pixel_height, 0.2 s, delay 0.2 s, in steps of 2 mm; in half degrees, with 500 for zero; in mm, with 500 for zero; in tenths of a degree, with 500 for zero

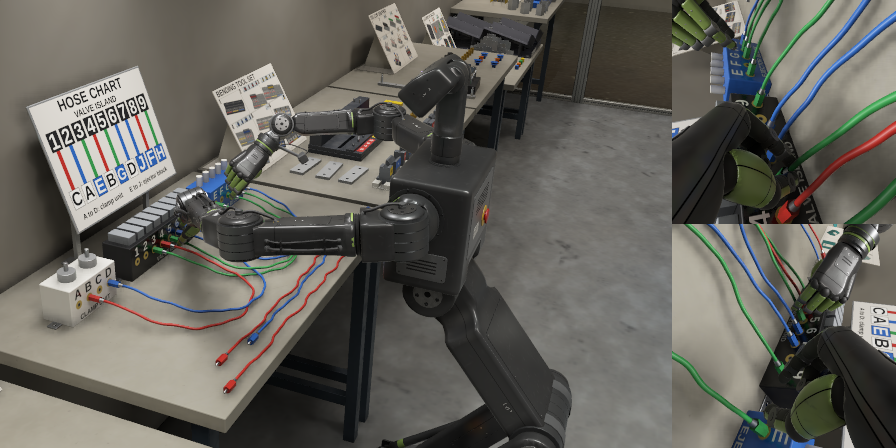R -232 854 1972, -47 86 18, -36 0 -93, 14, tips 15 27 124, 15 67 125, 7 43 74, -10 40 66, -22 39 59. L -344 907 1779, -52 83 23, -35 4 -93, 0, tips 14 -37 124, 19 -53 126, 6 -43 71, -10 -40 63, -21 -39 57. Base. Camera 1804, 2 43 90, 100 -5 0

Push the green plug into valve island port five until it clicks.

R235192475500500500499t500500500i500500500m500500500r500500499l500500500 L180237451500500500501t505470487i504529484m500500495r500500495l500500496 B500500500
